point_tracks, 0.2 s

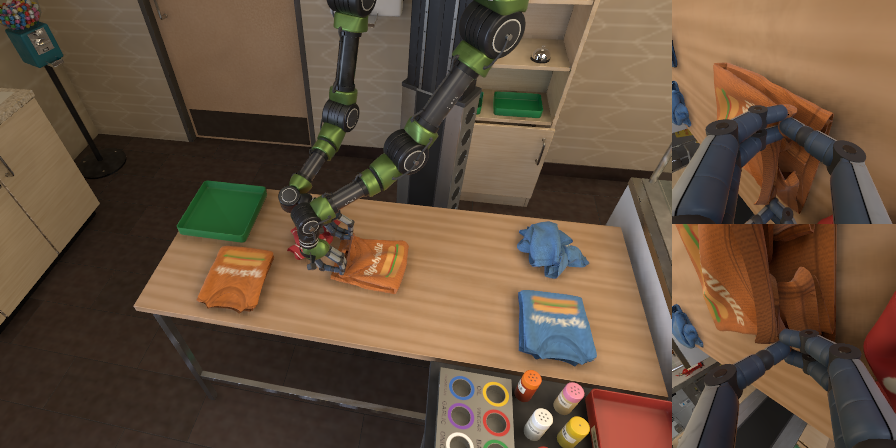R 47 33 1532, 67 60 44, -69 28 67, 0, tips 0 -3 140, 12 4 144, -12 6 144. L 13 145 1431, 67 60 44, -72 37 59, 0, tips 0 4 140, 12 -5 144, -12 -5 144. Base. Camera 1190, -6 -68 -73
0: (324.9, 211.3, 1.479)
1: (350.9, 232.0, 1.525)
2: (346.7, 233.6, 1.539)
3: (0.000, -0.003, 0.140)
4: (0.012, 0.004, 0.144)
5: (-0.012, 0.006, 0.144)
10: (313.0, 247.0, 1.379)
11: (336.8, 269.6, 1.437)
12: (341.4, 267.7, 1.425)
13: (0.000, 0.004, 0.140)
14: (0.012, -0.005, 0.144)
15: (-0.012, -0.005, 0.144)
base: (0.000, 0.000, 0.000)

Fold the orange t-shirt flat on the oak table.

0: (321.9, 213.0, 1.489)
1: (348.5, 233.2, 1.533)
2: (344.5, 234.8, 1.546)
3: (0.000, 0.016, 0.129)
4: (0.012, -0.013, 0.135)
5: (-0.012, -0.011, 0.134)
10: (309.7, 248.8, 1.388)
11: (334.4, 271.0, 1.444)
12: (338.7, 268.9, 1.432)
13: (0.000, -0.015, 0.129)
14: (0.012, 0.012, 0.135)
15: (-0.012, 0.012, 0.135)
